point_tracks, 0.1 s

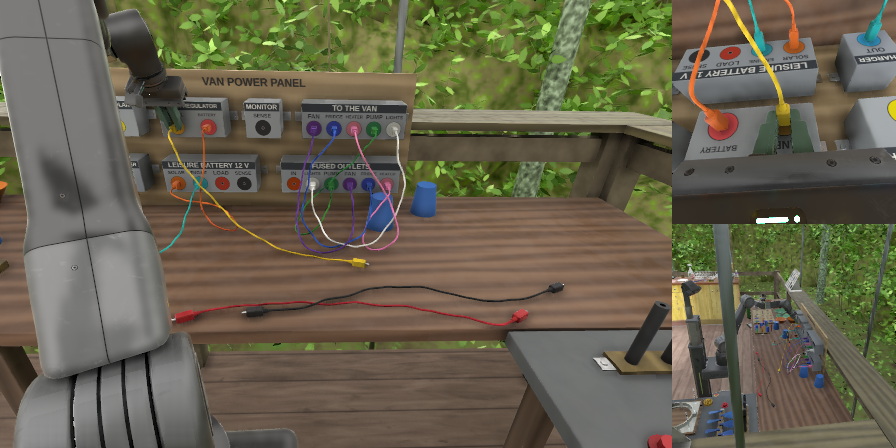R -397 -245 859, -3 51 86, -100 0 -4, 13. Base. Camera 443, 2 -89 -46
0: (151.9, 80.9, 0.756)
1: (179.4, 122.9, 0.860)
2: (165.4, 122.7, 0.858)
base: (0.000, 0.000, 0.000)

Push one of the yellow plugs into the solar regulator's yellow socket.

0: (152.2, 81.4, 0.757)
1: (182.0, 123.0, 0.861)
2: (163.5, 122.8, 0.860)
